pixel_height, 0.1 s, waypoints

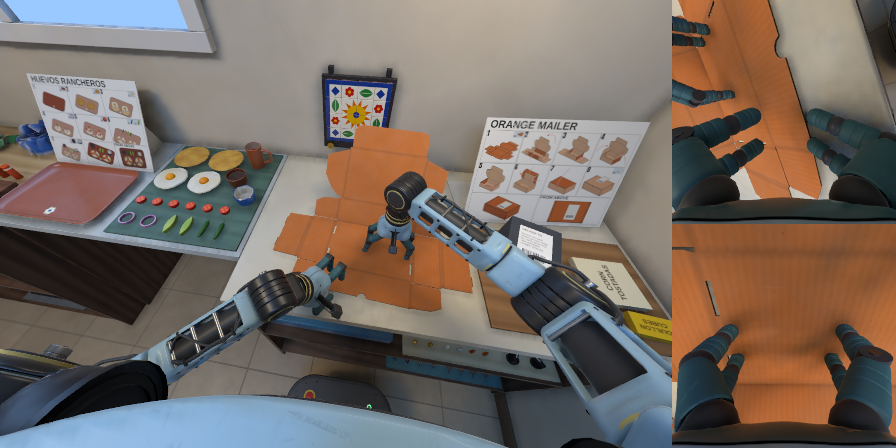R 149 563 359, 1 100 2, -98 1 22, 101, tips 19 -55 131, 19 62 131, -19 56 131, -19 -56 132. L -8 554 248, 45 77 45, -48 63 -61, 40, tips 19 28 112, 19 -28 113, -19 -29 113, -19 32 116. Base. Head 8 52. Camera 579, 0 79 62, 100 0 0

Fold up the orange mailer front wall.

R387250001498497498498t500499500i500497501m500501501r500499500 L332281026501501500501t500500500i500499501m500500500r500495496 B500500500 E499500
